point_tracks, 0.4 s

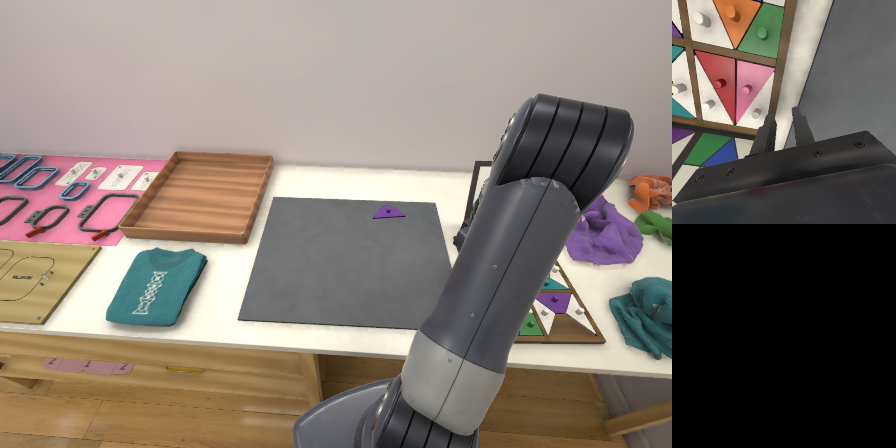R 337 92 782, 1 69 73, -88 35 -32, 25. Base. Camera 690, 0 -69 -73
0: (482.7, 227.3, 0.694)
1: (473.0, 255.6, 0.789)
2: (459.8, 262.4, 0.774)
base: (0.000, 0.000, 0.000)

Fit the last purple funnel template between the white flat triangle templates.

0: (444.2, 206.9, 0.743)
1: (439.3, 235.8, 0.837)
2: (426.1, 241.6, 0.823)
